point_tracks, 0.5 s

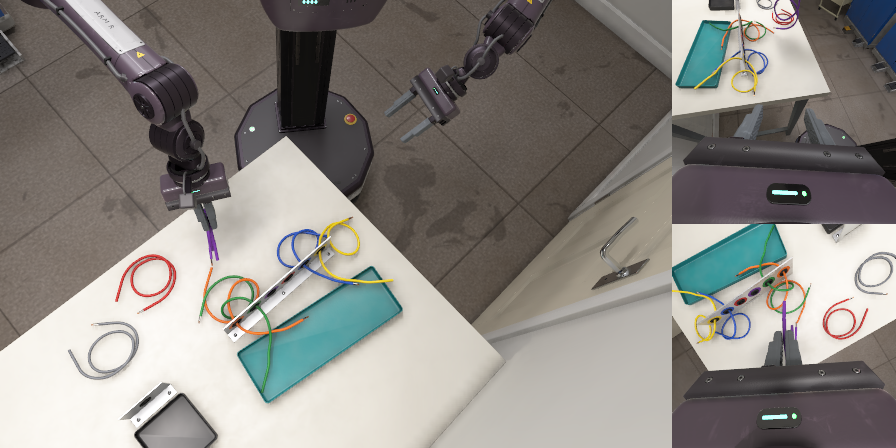R -241 -3 963, 6 66 75, -96 24 -14, 4. L 136 -216 1101, -75 53 39, -47 -85 26, 60. Camera 1136, 9 -33 -94
0: (191.1, 175.3, 0.873)
1: (214.4, 220.0, 0.965)
2: (201.8, 222.9, 0.961)
10: (443.8, 88.7, 1.054)
11: (388.6, 109.3, 1.111)
12: (406.9, 138.5, 1.090)

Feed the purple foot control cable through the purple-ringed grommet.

0: (181.2, 216.4, 0.897)
1: (214.4, 253.8, 0.986)
2: (205.5, 259.6, 0.982)
10: (443.9, 88.7, 1.054)
11: (388.7, 109.3, 1.111)
12: (407.0, 138.5, 1.091)
